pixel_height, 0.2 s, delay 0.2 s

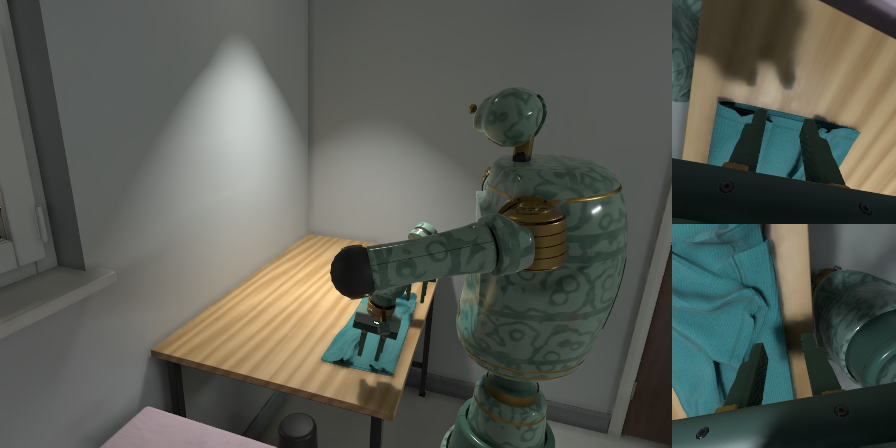R 265 627 1230, -4 100 2, 97 5 -24, 34. L 95 635 936, -17 98 5, -96 -18 22, 33. Base. Camera 704, 0 30 95, 100 -2 0

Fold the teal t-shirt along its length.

R399292098499474495500 L374346086501468490500 B500500500
